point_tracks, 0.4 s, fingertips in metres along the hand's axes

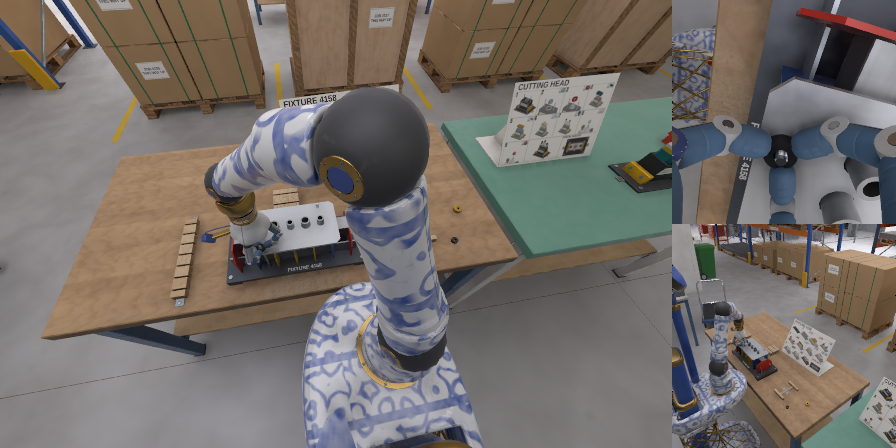R -199 65 653, -1 56 83, 9 -83 56, 17, tips 0 -18 131, 13 7 131, -14 7 131. Base. Camera 714, 0 -55 -83
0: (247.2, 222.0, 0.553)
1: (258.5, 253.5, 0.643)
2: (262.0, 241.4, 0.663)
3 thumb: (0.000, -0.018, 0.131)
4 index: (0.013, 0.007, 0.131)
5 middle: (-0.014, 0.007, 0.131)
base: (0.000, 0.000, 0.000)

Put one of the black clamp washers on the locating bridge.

0: (246.9, 221.5, 0.552)
1: (258.2, 253.3, 0.641)
2: (261.8, 241.0, 0.662)
3 thumb: (0.000, -0.019, 0.131)
4 index: (0.014, 0.007, 0.131)
5 middle: (-0.015, 0.007, 0.131)
